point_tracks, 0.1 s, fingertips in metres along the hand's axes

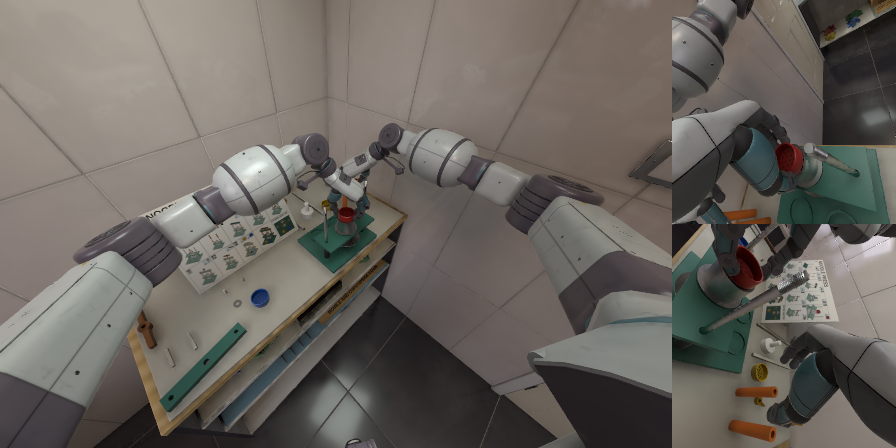R 55 -173 921, -15 27 95, -95 22 -21, 78, tips 21 9 154, 33 107 155, 9 107 155. L 37 -42 772, -1 56 83, -98 -16 10, 48, tips 22 -22 153, 34 -92 155, 9 -91 155. Base. Head -15 46. Camera 1540, 0 -70 -72
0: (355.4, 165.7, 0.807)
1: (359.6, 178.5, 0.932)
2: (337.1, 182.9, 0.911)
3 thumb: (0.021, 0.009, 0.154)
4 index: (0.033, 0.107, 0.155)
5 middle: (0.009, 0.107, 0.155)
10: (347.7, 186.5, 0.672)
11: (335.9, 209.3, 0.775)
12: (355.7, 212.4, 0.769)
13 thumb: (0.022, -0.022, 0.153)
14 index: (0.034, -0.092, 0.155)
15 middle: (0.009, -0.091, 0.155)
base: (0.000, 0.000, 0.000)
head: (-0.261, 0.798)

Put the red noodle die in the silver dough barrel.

0: (355.4, 165.7, 0.807)
1: (359.6, 178.4, 0.932)
2: (337.0, 182.9, 0.911)
10: (347.6, 187.1, 0.674)
11: (338.0, 210.1, 0.776)
12: (353.5, 212.5, 0.771)
13 thumb: (0.023, -0.037, 0.151)
14 index: (0.033, -0.084, 0.154)
15 middle: (0.009, -0.083, 0.153)
